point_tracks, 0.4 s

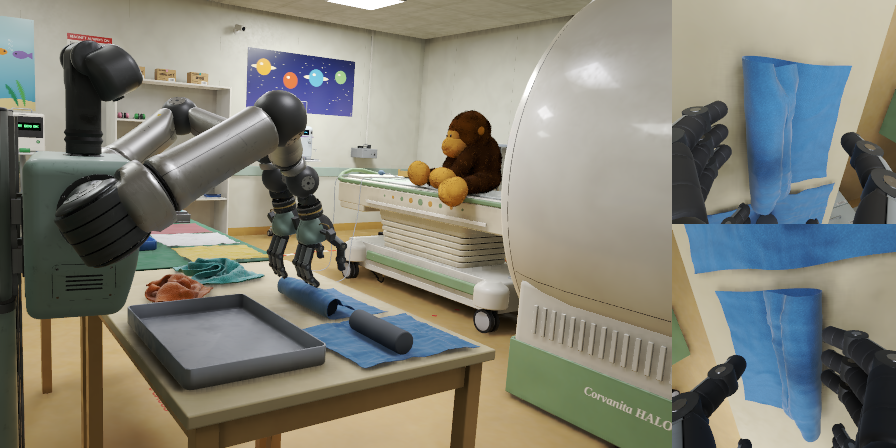R -25 116 1433, 22 92 31, -82 35 -46, 70, tips 0 -45 145, 23 43 147, 0 42 147, -23 43 147. L -96 99 1544, 22 93 31, 82 -34 46, 106, tips 0 64 145, 23 -59 147, 0 -60 147, -23 -58 147. Base. Camera 1233, 5 -99 -15
0: (313.1, 225.3, 1.396)
1: (339.6, 263.8, 1.454)
2: (309.2, 278.1, 1.413)
3: (0.000, -0.045, 0.145)
4: (0.023, 0.043, 0.147)
5: (0.000, 0.042, 0.147)
6: (-0.023, 0.043, 0.147)
10: (287.2, 218.2, 1.506)
11: (318.4, 251.8, 1.572)
12: (277.5, 269.9, 1.515)
13: (0.000, 0.064, 0.145)
14: (0.023, -0.059, 0.147)
15: (0.000, -0.060, 0.147)
16: (-0.023, -0.058, 0.147)
base: (0.000, 0.000, 0.000)

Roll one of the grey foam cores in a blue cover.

0: (314.2, 232.9, 1.399)
1: (339.8, 271.5, 1.457)
2: (309.4, 285.4, 1.416)
3: (0.000, -0.044, 0.145)
5: (0.000, 0.043, 0.147)
10: (288.1, 224.9, 1.510)
11: (314.3, 260.7, 1.569)
12: (282.0, 274.4, 1.523)
13: (0.000, 0.052, 0.144)
14: (0.023, -0.047, 0.146)
15: (0.000, -0.043, 0.146)
16: (-0.023, -0.046, 0.146)
